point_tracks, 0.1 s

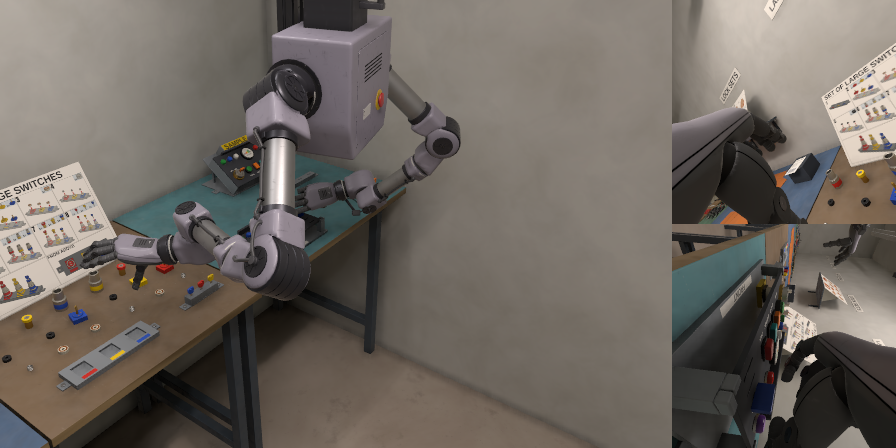R -120 -51 1917, -72 19 67, -64 19 -74, 24, tips 16 20 109, 23 73 110, 5 43 74, -11 40 66, -27 38 59. L -490 103 1339, -65 66 38, 76 57 31, 96, tips 15 12 123, 26 -105 124, 5 -106 125, -16 -106 122, -40 -102 103. Base. Camera 981, 1 -87 -49
0: (323.8, 198.7, 1.836)
1: (301.7, 205.7, 1.933)
2: (292.2, 208.1, 1.901)
3: (0.016, 0.020, 0.109)
4: (0.023, 0.073, 0.110)
5: (0.005, 0.043, 0.074)
6: (-0.011, 0.040, 0.066)
7: (-0.027, 0.038, 0.059)
10: (141.3, 234.4, 1.293)
11: (135.2, 284.0, 1.357)
12: (89.1, 255.2, 1.320)
13: (0.015, 0.012, 0.123)
14: (0.026, -0.105, 0.124)
15: (0.005, -0.106, 0.125)
16: (-0.016, -0.106, 0.122)
17: (-0.040, -0.102, 0.103)
base: (0.000, 0.000, 0.000)

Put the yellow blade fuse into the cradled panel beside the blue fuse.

0: (324.6, 188.9, 1.841)
1: (302.8, 200.8, 1.935)
2: (294.1, 203.4, 1.902)
4: (0.023, 0.072, 0.109)
6: (-0.012, 0.040, 0.066)
10: (141.5, 234.3, 1.294)
11: (135.4, 283.9, 1.358)
12: (89.4, 255.2, 1.321)
